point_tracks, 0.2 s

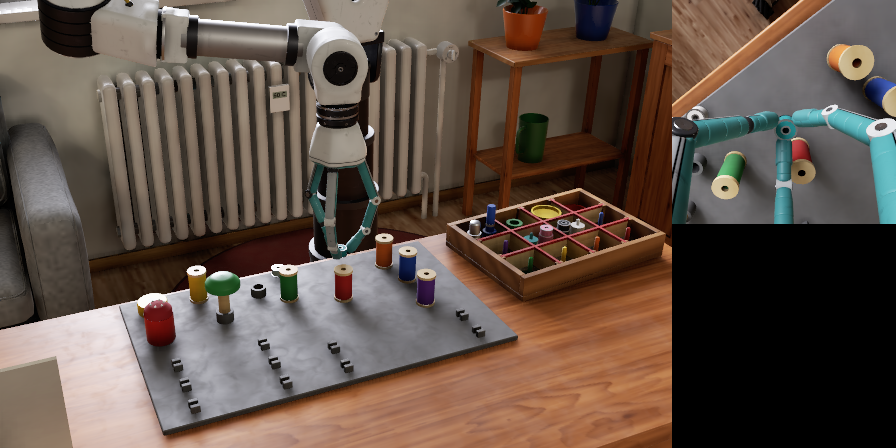R 5 35 1290, 1 89 46, 73 30 -61, 15, tips 0 -12 199, 12 8 199, -14 8 199. Base. Camera 1534, -1 -89 -46
0: (337.5, 173.9, 1.235)
1: (330.1, 242.2, 1.301)
2: (347.1, 249.7, 1.279)
3: (0.000, -0.012, 0.199)
4: (0.012, 0.008, 0.199)
5: (-0.014, 0.008, 0.199)
base: (0.000, 0.000, 0.000)

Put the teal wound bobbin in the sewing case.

0: (375.5, 155.7, 1.236)
1: (369.5, 226.1, 1.298)
2: (378.9, 230.7, 1.284)
3: (0.000, -0.002, 0.196)
4: (0.000, 0.000, 0.195)
5: (-0.001, 0.000, 0.194)
